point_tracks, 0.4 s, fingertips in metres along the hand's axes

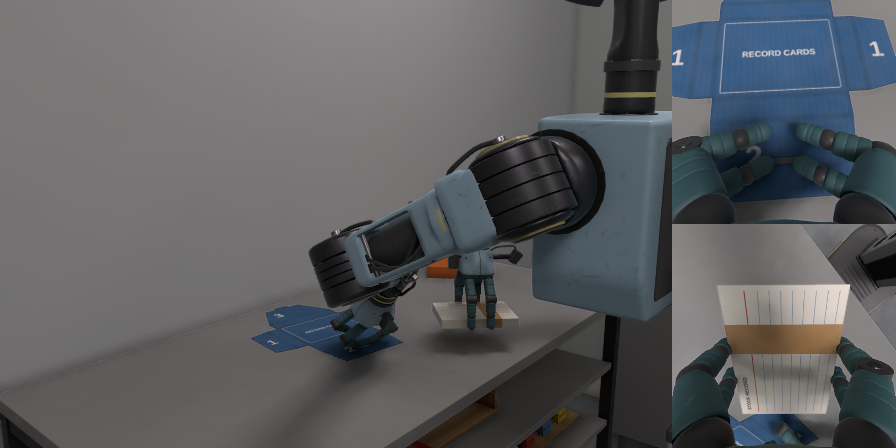R 274 175 1299, 1 98 20, 3 20 -98, 101, tips 19 -58 132, 19 59 132, -19 58 132, -19 -59 132. L 43 232 1311, -30 72 62, 83 -12 55, 20, tips 19 18 109, 19 -18 109, -19 -18 109, -19 17 109. Base. Camera 496, -1 -98 -20
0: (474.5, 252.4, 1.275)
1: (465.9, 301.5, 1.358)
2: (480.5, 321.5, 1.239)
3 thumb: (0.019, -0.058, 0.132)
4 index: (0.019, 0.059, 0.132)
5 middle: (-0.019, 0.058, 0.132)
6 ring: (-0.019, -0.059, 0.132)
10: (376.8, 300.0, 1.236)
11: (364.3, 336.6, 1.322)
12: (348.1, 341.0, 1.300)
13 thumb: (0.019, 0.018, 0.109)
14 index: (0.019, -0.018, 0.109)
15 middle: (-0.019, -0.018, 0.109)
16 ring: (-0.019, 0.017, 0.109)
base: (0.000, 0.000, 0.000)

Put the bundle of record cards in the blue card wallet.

0: (469.4, 253.3, 1.264)
1: (461.8, 303.9, 1.339)
2: (474.3, 321.6, 1.236)
3 thumb: (0.019, -0.045, 0.134)
4 index: (0.019, 0.037, 0.135)
5 middle: (-0.019, 0.037, 0.134)
6 ring: (-0.019, -0.037, 0.135)
10: (387.1, 315.3, 1.151)
11: (382.1, 355.3, 1.235)
12: (362.8, 358.7, 1.221)
15 middle: (-0.019, -0.019, 0.110)
16 ring: (-0.019, 0.019, 0.110)
